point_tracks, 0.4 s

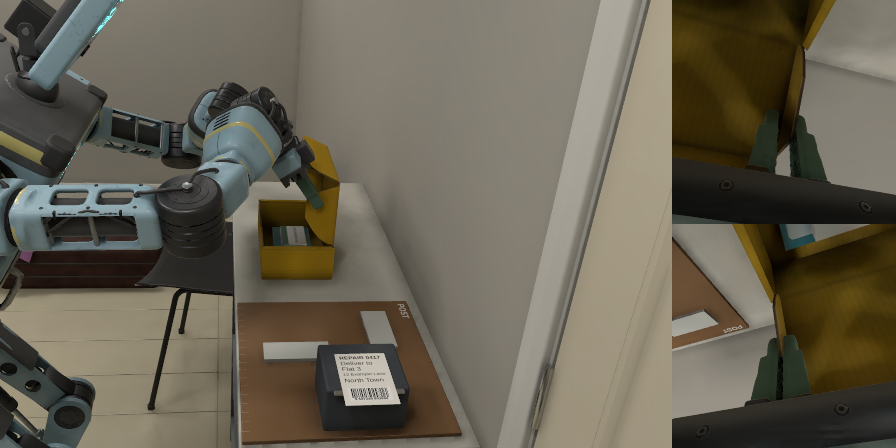R -38 -45 1355, 51 75 42, -7 -45 89, 2. L -59 -136 1531, 76 52 38, -15 -44 89, 12. Base. Camera 717, 8 -90 -43
0: (281.4, 149.6, 1.305)
1: (315.5, 202.1, 1.345)
2: (315.0, 197.3, 1.365)
10: (263.1, 128.3, 1.485)
11: (306.9, 157.4, 1.545)
12: (308.6, 162.7, 1.517)
base: (0.000, 0.000, 0.000)

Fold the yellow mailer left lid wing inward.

0: (281.8, 148.9, 1.307)
1: (314.7, 201.8, 1.349)
2: (314.4, 197.4, 1.366)
10: (261.3, 125.6, 1.489)
11: (306.4, 155.9, 1.542)
12: (306.1, 162.6, 1.505)
